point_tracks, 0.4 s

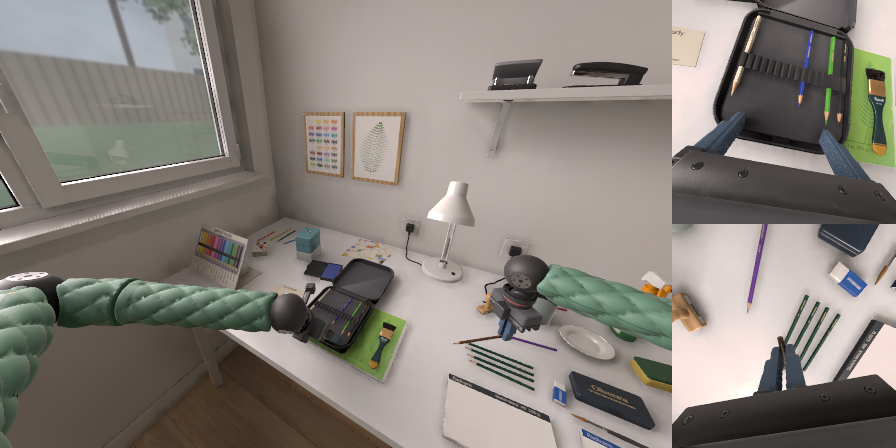R 469 305 657, 6 90 43, 12 42 -90, 7. L -49 316 707, 29 54 79, 86 22 -46, 104. Base. Camera 640, 0 -90 -43
0: (515.4, 300.0, 0.605)
1: (500.4, 328.8, 0.669)
2: (507.7, 336.9, 0.645)
10: (302.6, 320.4, 0.612)
11: (336.4, 338.1, 0.678)
12: (302.2, 320.4, 0.736)
base: (0.000, 0.000, 0.000)

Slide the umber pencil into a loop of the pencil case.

0: (466.3, 289.8, 0.631)
1: (455.2, 317.7, 0.696)
2: (462.1, 322.0, 0.682)
10: (303.3, 322.4, 0.617)
11: (336.4, 340.3, 0.684)
12: (302.3, 322.5, 0.741)
